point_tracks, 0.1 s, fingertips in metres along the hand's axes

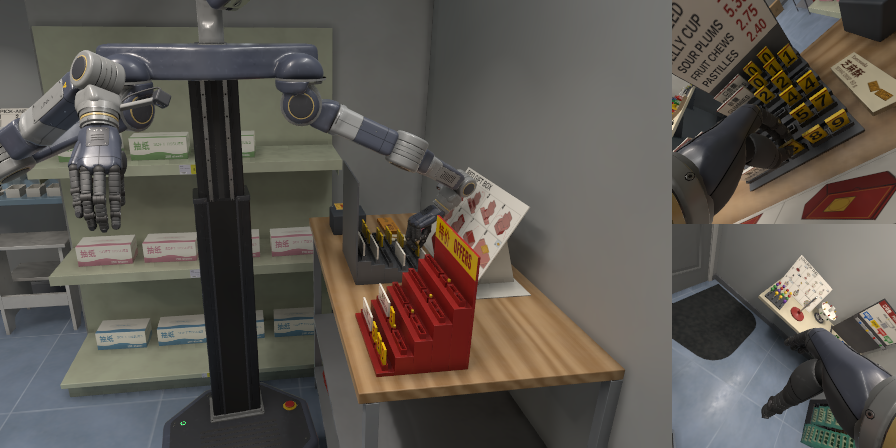R -364 -22 865, -1 94 35, 25 34 -90, 96, tips 15 -12 123, 21 106 124, 4 106 125, -13 107 122, -28 104 102. L 259 66 1656, -4 94 35, 99 -1 15, 1, tips 15 -40 124, 24 -55 125, 7 -55 125, -10 -40 63, -21 -39 56. Base. Camera 700, 1 -94 -35
0: (104.3, 137.6, 0.823)
1: (119.4, 198.9, 0.918)
2: (110.4, 221.4, 0.813)
3 thumb: (0.015, -0.012, 0.123)
4 index: (0.021, 0.106, 0.124)
5 middle: (0.004, 0.106, 0.125)
6 ring: (-0.013, 0.107, 0.122)
7 little: (-0.028, 0.104, 0.102)
10: (420.5, 208.0, 1.615)
11: (419.8, 243.7, 1.658)
12: (413.5, 243.8, 1.655)
13 thumb: (0.015, -0.040, 0.124)
14 index: (0.024, -0.055, 0.125)
15 middle: (0.007, -0.055, 0.125)
16 ring: (-0.010, -0.040, 0.063)
17 little: (-0.021, -0.039, 0.056)
base: (0.000, 0.000, 0.000)

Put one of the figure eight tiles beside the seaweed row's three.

0: (104.1, 137.6, 0.823)
1: (119.2, 199.0, 0.918)
2: (110.3, 221.5, 0.813)
10: (420.2, 205.2, 1.611)
11: (419.7, 241.1, 1.654)
12: (413.6, 241.2, 1.651)
13 thumb: (0.016, -0.050, 0.120)
14 index: (0.023, -0.051, 0.124)
15 middle: (0.006, -0.050, 0.123)
16 ring: (-0.010, -0.040, 0.060)
17 little: (-0.021, -0.039, 0.054)
